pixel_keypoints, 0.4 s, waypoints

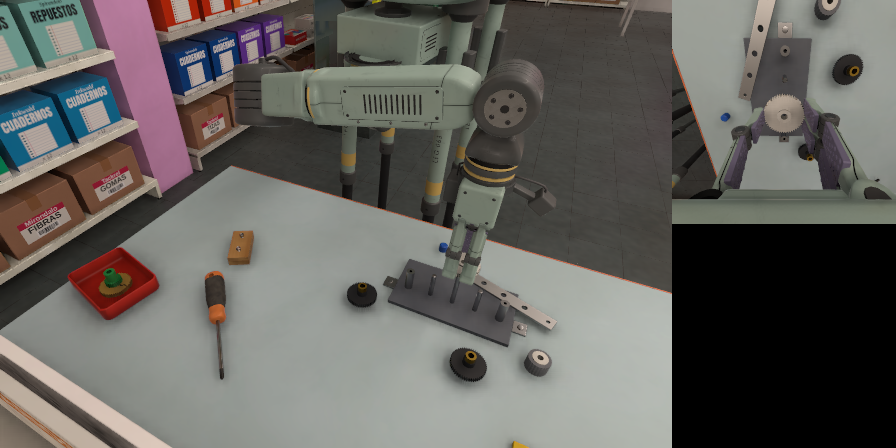R 193 51 592, 0 78 63, -45 56 -69, 48. Base. Camera 520, 0 -78 -63

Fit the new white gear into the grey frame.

R639476535627550527617588535 B500500500
